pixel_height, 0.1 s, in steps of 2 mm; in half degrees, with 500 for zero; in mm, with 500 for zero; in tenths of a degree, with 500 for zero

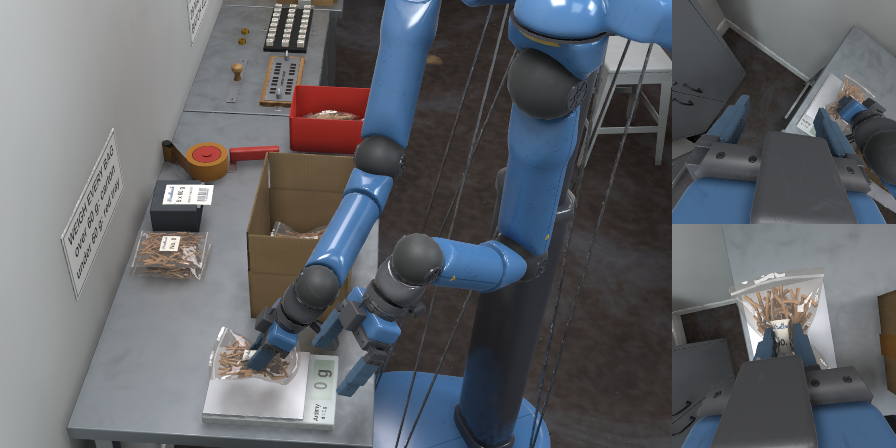R -122 1200 1039, -50 87 4, 8 0 100, 27. L 20 1010 860, -53 82 -21, -37 0 93, 94. Base. Camera 2112, 1 64 77, 100 -2 0

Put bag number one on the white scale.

R257366440500500500499 L334363551500500500501 B500500500
